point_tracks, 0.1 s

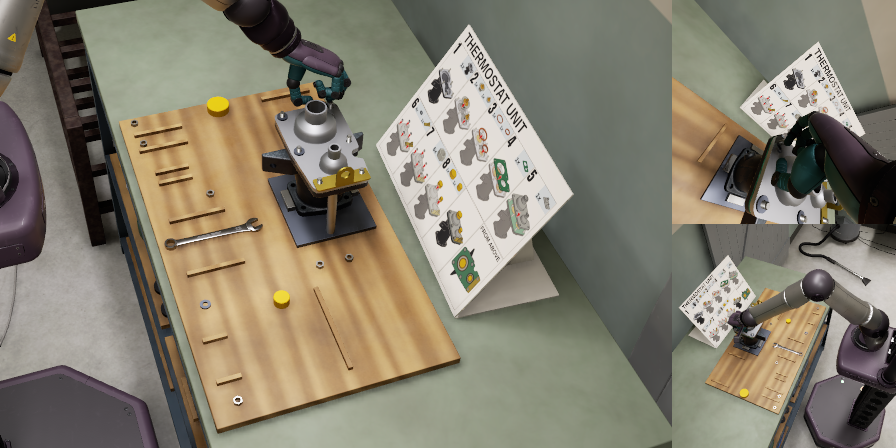R -28 -202 1658, 3 83 56, 96 -18 21, 11, tips 17 29 107, 17 65 108, 6 43 74, -10 40 66, -22 39 59. Base. Camera 2104, 5 -66 -75
0: (316.0, 39.0, 1.591)
1: (310.1, 106.0, 1.655)
2: (327.5, 103.3, 1.661)
3: (0.017, 0.029, 0.107)
4: (0.017, 0.065, 0.108)
5: (0.006, 0.043, 0.074)
6: (-0.010, 0.040, 0.066)
7: (-0.022, 0.039, 0.059)
base: (0.000, 0.000, 0.000)

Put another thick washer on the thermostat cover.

0: (316.4, 37.5, 1.588)
1: (310.6, 104.7, 1.652)
2: (327.9, 102.0, 1.659)
3: (0.018, 0.028, 0.107)
7: (-0.021, 0.039, 0.059)
